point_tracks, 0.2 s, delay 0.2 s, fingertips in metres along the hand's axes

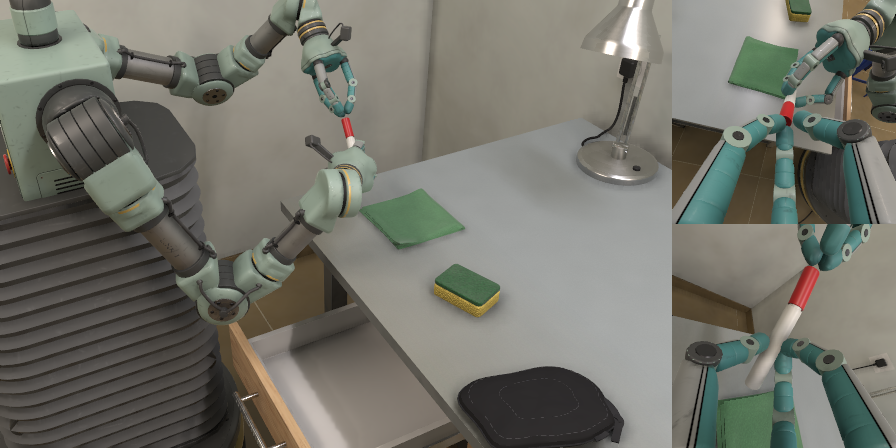R 46 -128 1440, 19 -33 93, 92 -27 -28, 7, tips 0 -25 146, 6 1 147, -4 1 147. L 12 -231 1466, 36 92 -13, -40 2 -92, 6, tips 0 19 147, 7 -3 148, -6 -3 148. Camera 1576, 0 -82 -58
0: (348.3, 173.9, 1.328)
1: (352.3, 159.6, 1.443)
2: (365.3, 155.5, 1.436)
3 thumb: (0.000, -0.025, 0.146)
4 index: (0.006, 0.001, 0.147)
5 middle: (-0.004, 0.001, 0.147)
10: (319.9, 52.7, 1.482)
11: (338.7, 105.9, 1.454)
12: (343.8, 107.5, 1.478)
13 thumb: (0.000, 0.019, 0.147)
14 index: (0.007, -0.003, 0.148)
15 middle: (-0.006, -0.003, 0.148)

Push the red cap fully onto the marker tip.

0: (348.3, 174.0, 1.328)
1: (348.9, 160.7, 1.445)
2: (368.8, 154.5, 1.434)
3 thumb: (0.000, -0.007, 0.138)
4 index: (-0.021, -0.012, 0.126)
5 middle: (0.021, -0.013, 0.126)
10: (329.0, 48.5, 1.476)
11: (339.1, 105.0, 1.453)
12: (344.0, 106.4, 1.471)
13 thumb: (0.000, 0.011, 0.147)
14 index: (0.003, -0.002, 0.147)
15 middle: (-0.003, -0.002, 0.147)
